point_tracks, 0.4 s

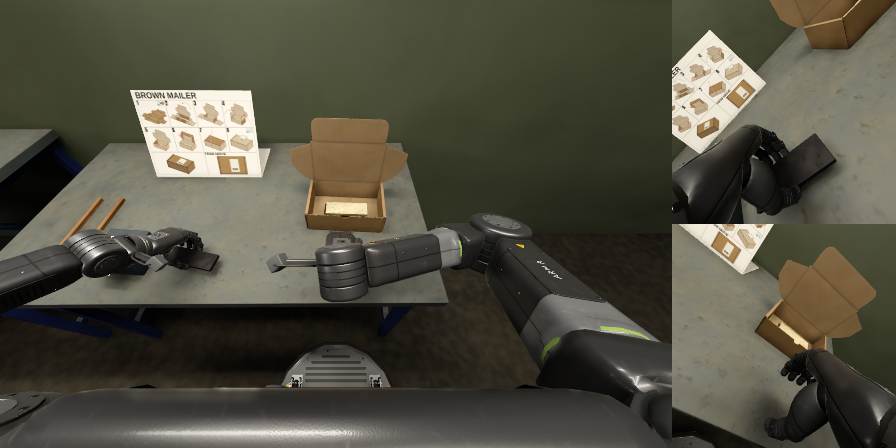R -2 96 535, 0 59 80, 6 -80 59, 63, tips 15 8 124, 21 85 125, 4 86 125, -13 86 121, -27 88 109. L -413 93 638, -1 59 80, -26 78 -58, 44, tips 16 -17 125, 21 -76 126, 4 -76 125, -13 -75 121, -27 -71 109. Base. Head 0 52. Camera 616, 0 -59 -80
0: (334.4, 235.8, 0.439)
1: (333.2, 279.9, 0.511)
2: (335.3, 248.3, 0.560)
3: (0.015, 0.008, 0.124)
4: (0.021, 0.085, 0.125)
5: (0.004, 0.086, 0.125)
6: (-0.013, 0.086, 0.121)
7: (-0.027, 0.088, 0.109)
10: (164.6, 231.9, 0.541)
11: (182.8, 265.6, 0.619)
12: (197.0, 246.1, 0.656)
13: (0.016, -0.017, 0.125)
14: (0.021, -0.076, 0.126)
15: (0.004, -0.076, 0.125)
16: (-0.013, -0.075, 0.121)
17: (-0.027, -0.071, 0.109)
base: (0.000, 0.000, 0.000)
head: (0.000, 0.908)

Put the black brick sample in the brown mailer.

0: (334.6, 236.0, 0.438)
1: (333.4, 280.1, 0.510)
2: (335.4, 248.4, 0.559)
4: (0.021, 0.086, 0.125)
10: (149.0, 217.9, 0.496)
11: (172.8, 253.7, 0.578)
12: (185.1, 238.0, 0.607)
13: (0.014, -0.030, 0.122)
14: (0.021, -0.067, 0.125)
15: (0.004, -0.071, 0.125)
16: (-0.012, -0.073, 0.121)
head: (-0.002, 0.907)
